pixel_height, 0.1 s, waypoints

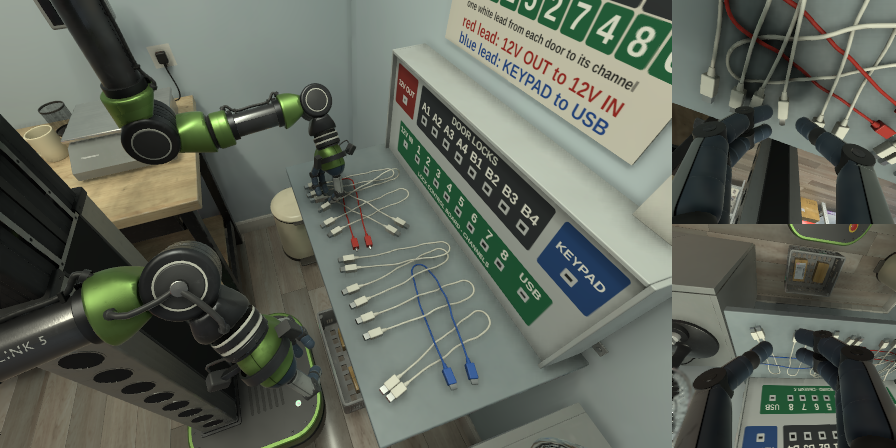R -68 495 153, 32 93 18, -50 0 87, 23, tips 0 -21 146, 12 20 147, -12 20 147. L -55 601 612, -13 99 -6, 61 3 -79, 24, tips 0 21 146, 12 -20 146, -12 -20 146. Base. Camera 657, -4 76 64, 100 5 0

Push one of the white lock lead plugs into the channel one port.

R306358162501500500501t500500500i500500500m500500500 L327195047498497504499t500500500i500501501m500501501 B500500500
